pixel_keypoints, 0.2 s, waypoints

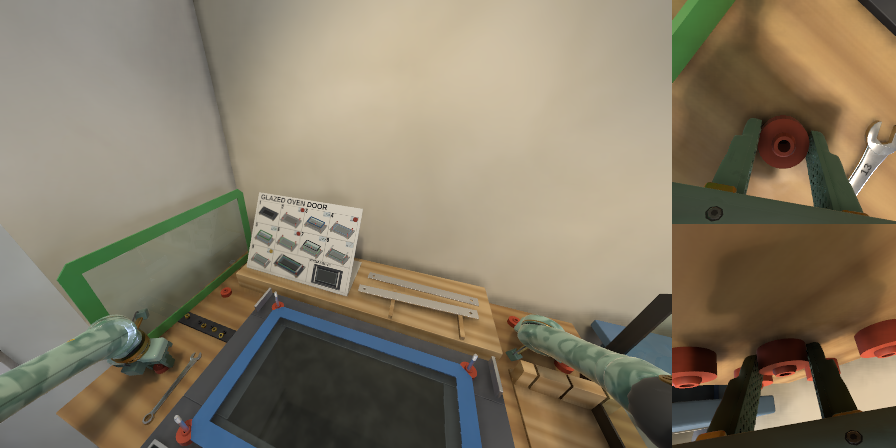R 626 358 681, 62 42 66, -50 -43 75, 37. L -489 390 627, -3 72 70, 100 -5 9, 37. Base. Head 0 30. Camera 658, 0 -87 -50

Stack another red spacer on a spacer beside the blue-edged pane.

R714645447724663457703644449 L300685498335704499317707500 B500499500
